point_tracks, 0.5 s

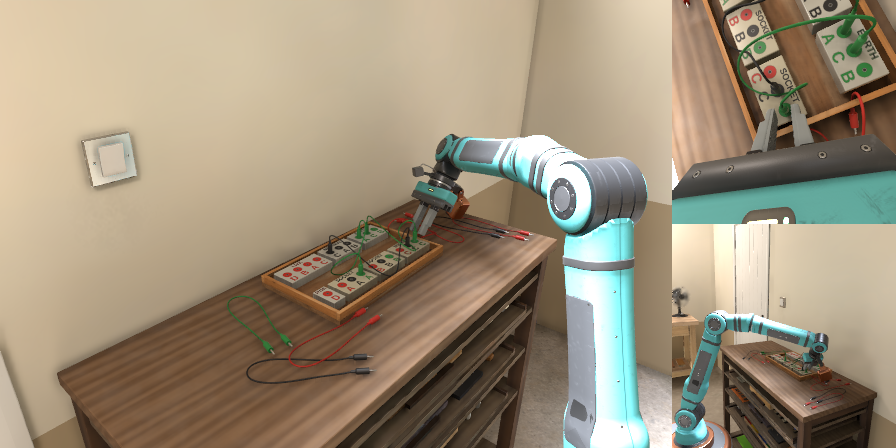R 221 13 1345, -43 90 3, -60 -31 73, 20. Base. Camera 632, -1 -91 -41
0: (437.1, 187.5, 1.341)
1: (423.1, 230.4, 1.330)
2: (412.1, 225.6, 1.360)
base: (0.000, 0.000, 0.000)

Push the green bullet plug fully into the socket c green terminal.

0: (436.2, 190.2, 1.342)
1: (422.2, 233.1, 1.331)
2: (411.3, 228.2, 1.361)
